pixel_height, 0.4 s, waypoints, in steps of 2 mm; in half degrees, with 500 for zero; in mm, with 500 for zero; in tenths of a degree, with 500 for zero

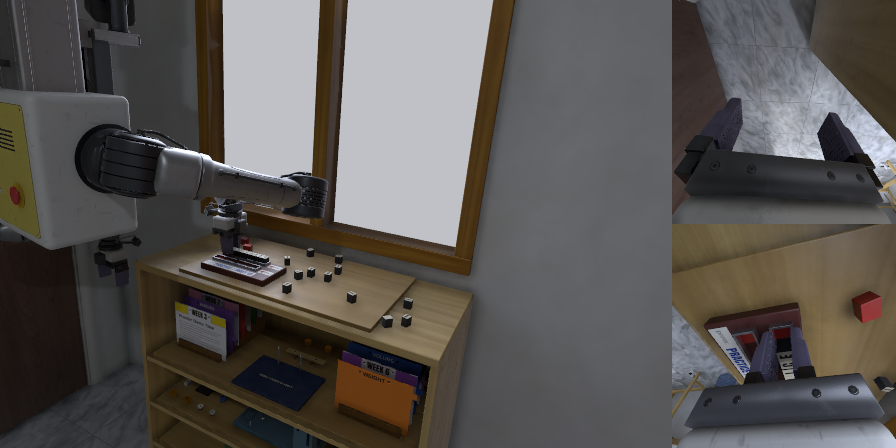R -287 469 1225, 0 100 0, 46 -1 89, 19. L -693 632 1317, 0 100 0, 82 0 -58, 94. Base. Camera 1326, 2 29 96, 100 -6 0

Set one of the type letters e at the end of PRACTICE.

R231247428500500500515 L113276347 B500500500
